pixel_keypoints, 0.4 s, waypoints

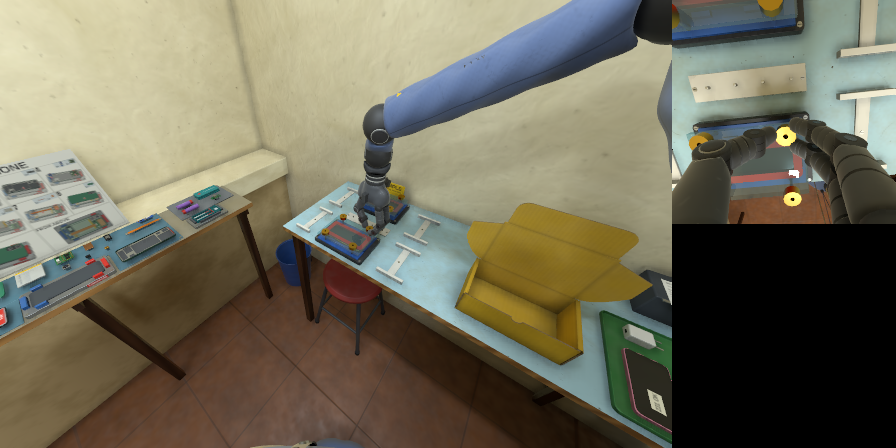R 119 7 788, 1 77 64, 68 47 -56, 15, tips 0 -21 176, 15 16 178, -15 18 178. Base. Camera 581, 0 -76 -64

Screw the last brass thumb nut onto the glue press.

R536459501532499497532504503t500506498i500493497m500493498 B500500500
